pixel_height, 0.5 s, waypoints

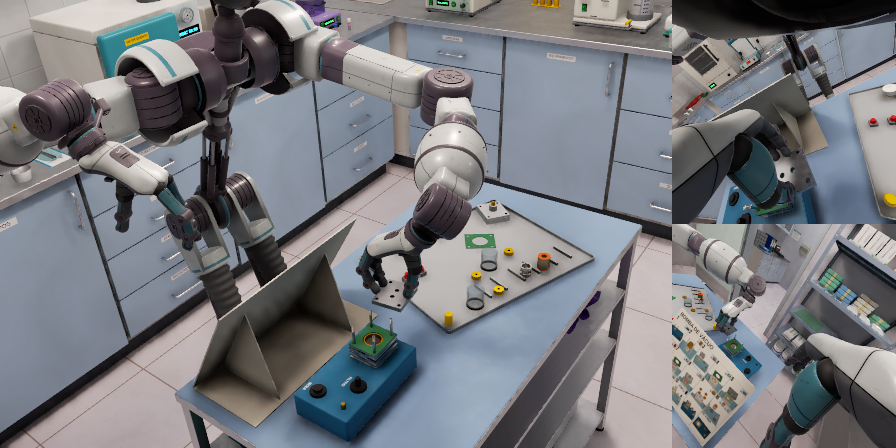R -362 611 1002, 0 100 1, 93 0 -37, 119, tips 21 -14 152, 30 130 154, 6 130 155. L 46 888 1160, 0 100 1, 88 0 -47, 45, tips 19 -26 153, 34 -89 155, 9 -94 155. Base. Camera 1075, -5 53 85, 100 8 0

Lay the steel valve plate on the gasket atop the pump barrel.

R155228465500500500500t500500500i500500500m500500500 L369305186499515500485t506466490i498516496m499515496 B500500500
